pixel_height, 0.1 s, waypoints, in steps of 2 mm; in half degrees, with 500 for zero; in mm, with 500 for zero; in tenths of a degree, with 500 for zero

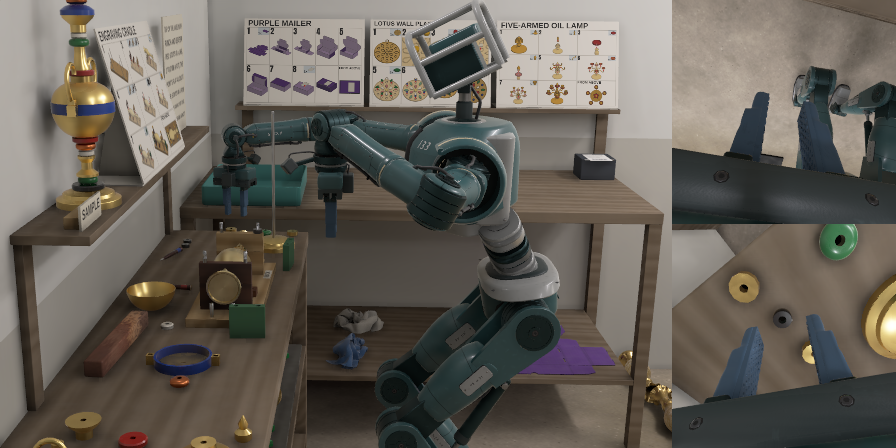R -271 595 2397, 1 100 0, 92 -1 -39, 38. L -6 468 1739, 1 100 0, 3 0 100, 26. Base. Camera 1420, 0 25 97, 100 -1 0

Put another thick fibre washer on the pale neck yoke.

R234213409500500500500 L330228476500500500501 B500500500
